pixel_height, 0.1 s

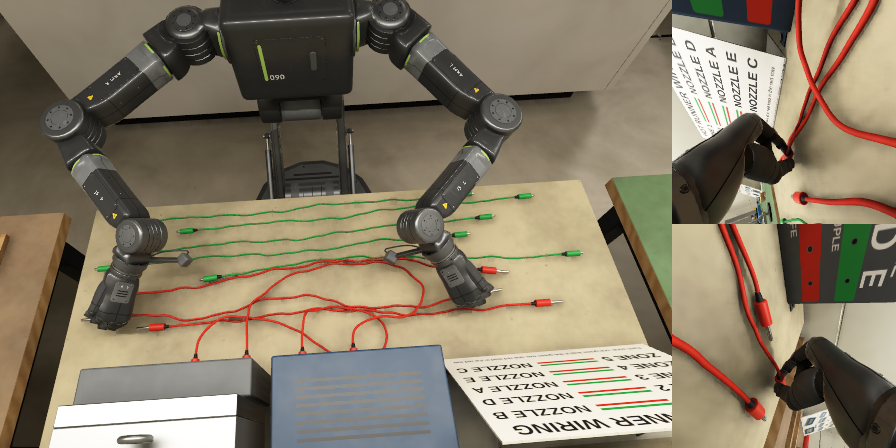R -504 863 244, -70 71 -7, 10 0 -99, 1, tips 15 35 123, 16 59 125, 7 44 67, -10 40 59, -21 40 54. L 289 863 293, 70 71 11, -15 -1 99, 1, tips 15 -36 124, 15 -60 126, 6 -44 66, -10 -41 58, -21 -41 53. Base. Camera 887, -2 88 47, 100 2 0

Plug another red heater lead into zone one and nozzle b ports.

R111312044501486496499t503514495i503482493m500500497r500501497l500500499 L473289043500515502499t502483494i504521492m500500497r500499499l500499498
